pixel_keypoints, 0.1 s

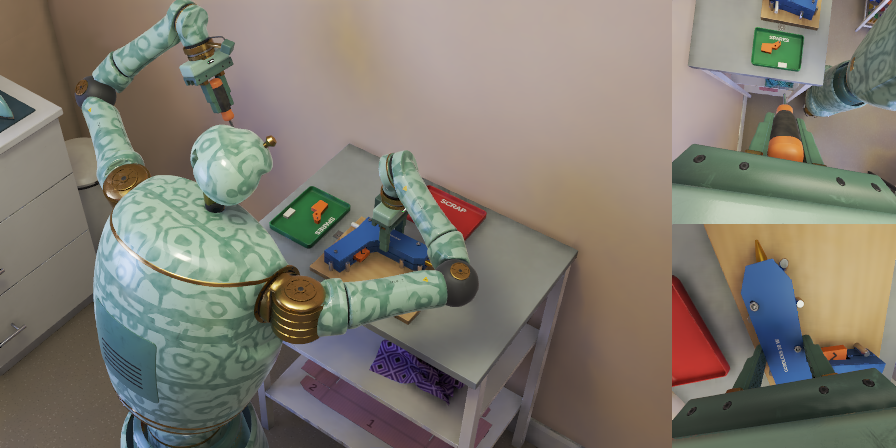R 127 33 2049, -3 70 71, -60 56 -57, 49. L -262 -276 2073, 32 84 44, -67 52 -53, 29. Base. Camera 1514, 0 -71 -70

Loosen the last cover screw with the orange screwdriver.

R558465501562510500547532503 L366248500383323504390317497 B500500500
